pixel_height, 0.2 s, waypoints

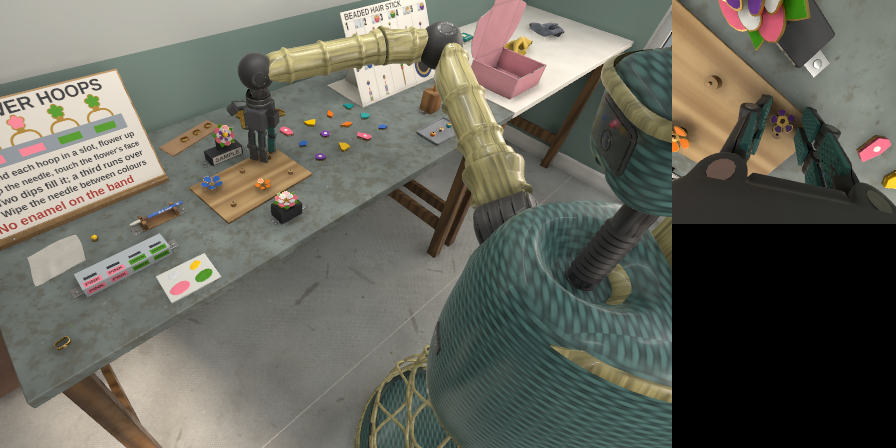R -160 679 918, 1 100 1, 30 -1 95, 41. Base. Camera 706, 5 72 69, 100 -7 0

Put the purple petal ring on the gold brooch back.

R260149029500498500484
